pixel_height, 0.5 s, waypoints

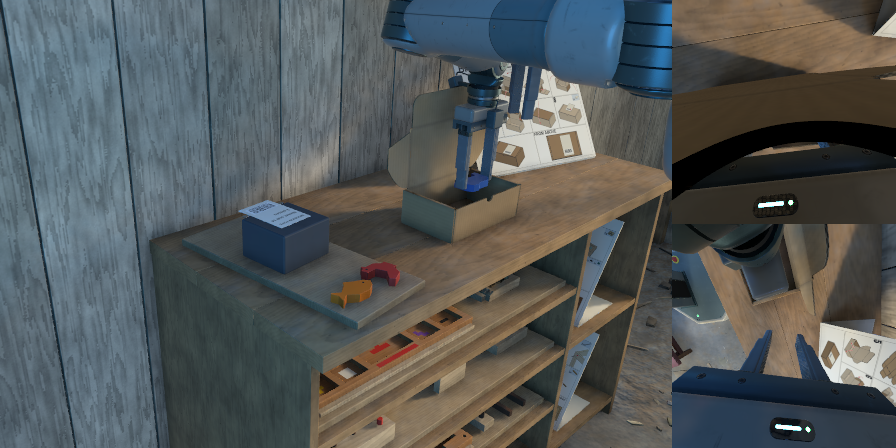R 420 371 1472, 0 100 0, -31 0 95, 44. L 313 500 1380, 0 100 0, 73 0 68, 78. Base. Camera 583, 1 41 91, 100 -3 0

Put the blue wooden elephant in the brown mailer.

R520110212500500500500 L469204020501502501490 B500500500
